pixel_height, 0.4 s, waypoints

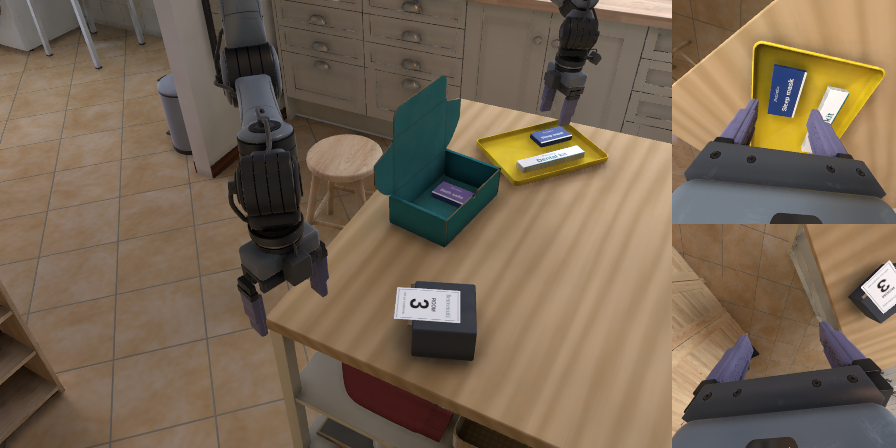R -106 632 583, 0 100 0, 76 0 65, 94. L 499 825 1368, -10 99 -3, 32 0 -95, 69. Base. Camera 904, -4 64 76, 100 7 0

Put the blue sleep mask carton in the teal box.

R289303272 L550133020500501500500 B500500500
